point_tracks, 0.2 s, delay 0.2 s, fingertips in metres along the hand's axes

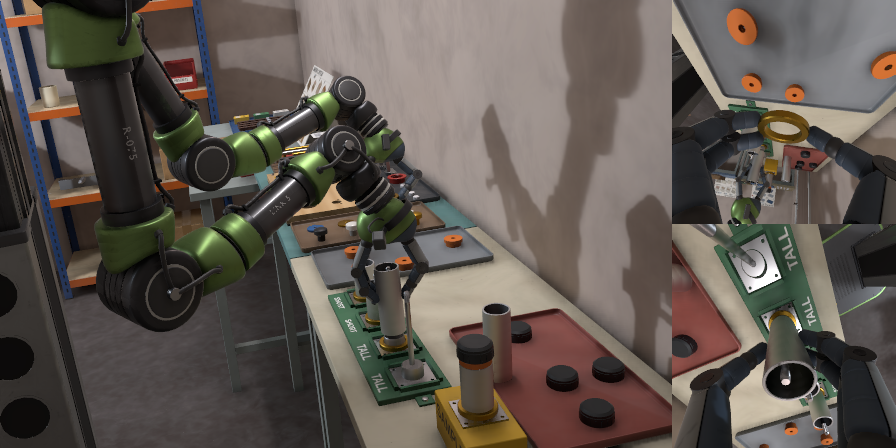R 85 106 1163, 8 94 33, -99 3 13, 30, tips 0 -24 144, 12 24 146, -12 24 146. L 107 -46 1515, 9 99 -14, 99 -7 13, 41, tips 0 29 129, 12 -30 130, -12 -27 130. Base. Camera 1439, -10 -94 -33
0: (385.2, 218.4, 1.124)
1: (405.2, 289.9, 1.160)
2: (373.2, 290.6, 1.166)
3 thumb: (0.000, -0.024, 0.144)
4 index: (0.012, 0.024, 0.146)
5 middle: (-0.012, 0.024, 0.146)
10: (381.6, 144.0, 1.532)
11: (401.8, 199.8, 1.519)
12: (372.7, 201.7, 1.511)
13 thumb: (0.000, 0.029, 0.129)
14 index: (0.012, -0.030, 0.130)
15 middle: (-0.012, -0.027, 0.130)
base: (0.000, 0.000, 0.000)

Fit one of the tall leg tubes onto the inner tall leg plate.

0: (388.4, 227.8, 1.123)
1: (402.2, 298.4, 1.164)
2: (379.8, 298.4, 1.169)
3 thumb: (0.000, -0.002, 0.136)
4 index: (0.012, 0.005, 0.139)
5 middle: (-0.012, 0.004, 0.140)
10: (381.6, 143.9, 1.532)
11: (398.1, 200.0, 1.518)
12: (376.4, 201.4, 1.512)
13 thumb: (0.000, 0.019, 0.125)
14 index: (0.012, -0.019, 0.126)
15 middle: (-0.012, -0.018, 0.127)
